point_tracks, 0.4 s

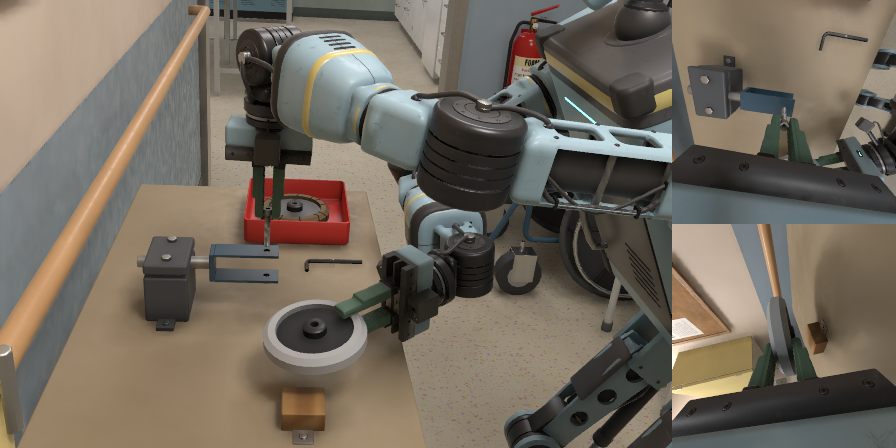R 13 118 916, -81 30 -51, 1 87 50, 24. L -93 -22 1018, -7 90 42, 100 7 1, 12. Base. Camera 580, 6 -90 -43
0: (419.2, 285.9, 0.977)
1: (345.5, 304.8, 0.905)
2: (345.6, 333.4, 0.927)
10: (269.5, 122.0, 0.968)
11: (278.6, 207.4, 1.018)
12: (255.3, 205.8, 1.018)
base: (0.000, 0.000, 0.000)

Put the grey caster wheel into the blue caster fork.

0: (446.1, 281.0, 1.028)
1: (365.4, 286.6, 0.987)
2: (364.5, 299.7, 0.996)
10: (269.7, 121.9, 0.967)
11: (274.4, 207.0, 1.018)
12: (259.7, 206.0, 1.018)
